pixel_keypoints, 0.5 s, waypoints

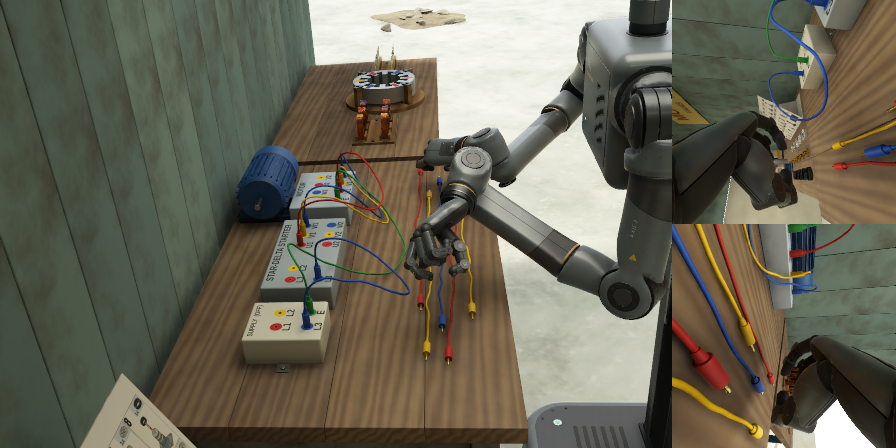R 259 -142 1858, 12 20 97, -96 -22 16, 11, tips 17 28 108, 26 65 109, 6 44 75, -13 40 66. L 183 91 1264, 20 90 -38, 93 -6 36, 15, tips 17 -25 108, 26 -68 109, 6 -44 75, -13 -40 66. Base. Camera 814, -10 -88 -47

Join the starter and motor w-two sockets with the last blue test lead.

R602393500t501500500i500501500m500500500r500500500 L612468548612562548590555561t500500500i500500500m500500500r500500500 B500500500
